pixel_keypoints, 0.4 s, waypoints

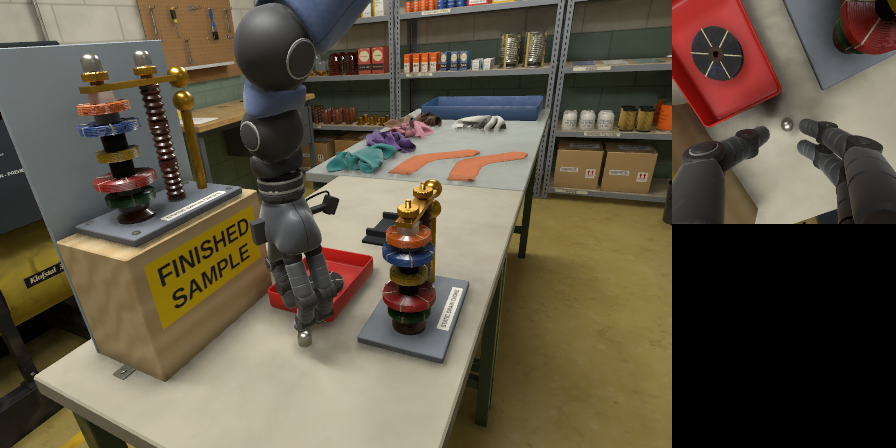R -55 122 618, 9 90 42, 55 31 -78, 36, tips 0 -30 177, 15 28 178, -15 29 178. Base. Camera 1306, -8 -91 -41

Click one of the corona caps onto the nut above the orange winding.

R457557530457644528476674524t500500500i500500500m500500500 B500500500
